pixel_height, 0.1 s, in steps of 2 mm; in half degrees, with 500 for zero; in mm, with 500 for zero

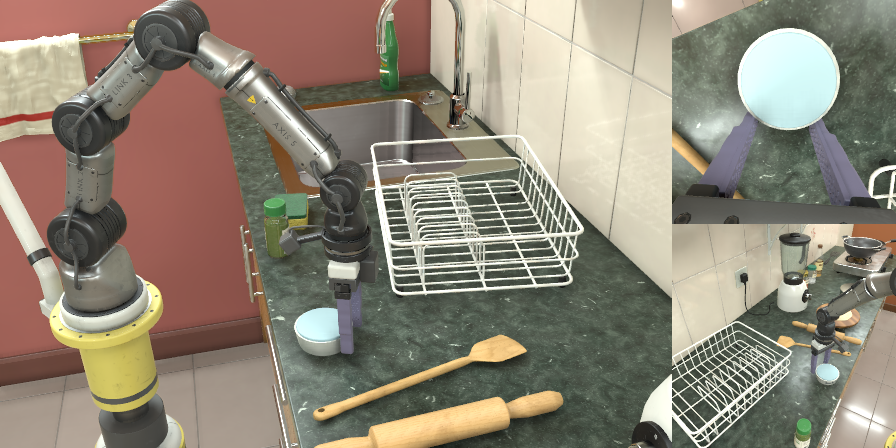R -11 680 902, 0 100 0, 22 0 98, 54. Camera 1562, -2 48 88, 100 5 0

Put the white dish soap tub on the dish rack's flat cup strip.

R336329441500500500499
